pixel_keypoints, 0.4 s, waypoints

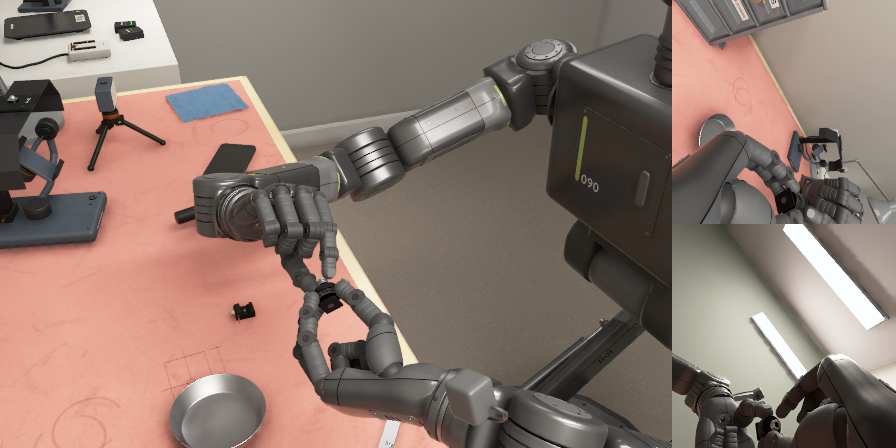R -16 50 606, 32 73 -60, 45 -68 -58, 5, tips 15 32 124, 16 62 125, 6 43 75, -10 41 66, -21 39 60. L -6 72 587, -33 -72 61, 84 -52 -15, 14, tips 15 -31 124, 24 -58 126, 7 -61 125, -10 -43 56, -22 -42 51. Camera 616, 0 -81 -58

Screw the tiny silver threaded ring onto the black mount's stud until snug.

R449446499480588497488568502t500504500i501495500r500500499l501500500 L540793500502608501483624498t504475490i497513495m500511495r499501500l500500500
